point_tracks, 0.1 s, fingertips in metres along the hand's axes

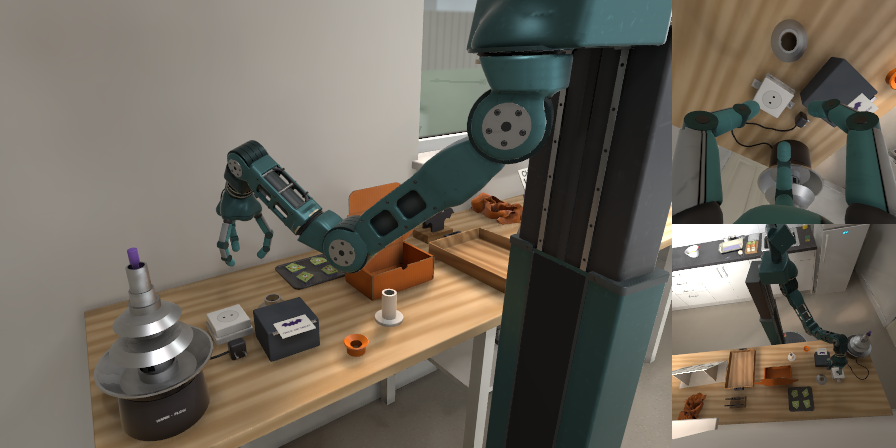R -215 66 987, -1 93 38, 56 32 -77, 65, tips 0 -41 152, 35 20 152, -35 20 153. Base. Camera 1387, -3 -93 -36
0: (237.8, 202.5, 0.941)
1: (234.8, 245.1, 1.019)
2: (249.0, 258.7, 0.954)
3 thumb: (0.000, -0.041, 0.152)
4 index: (0.035, 0.020, 0.152)
5 middle: (-0.035, 0.020, 0.153)
base: (0.000, 0.000, 0.000)

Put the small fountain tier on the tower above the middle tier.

0: (248.3, 213.0, 0.987)
1: (245.5, 253.3, 1.064)
2: (259.6, 266.5, 0.998)
4 index: (0.034, 0.020, 0.152)
5 middle: (-0.035, 0.021, 0.153)
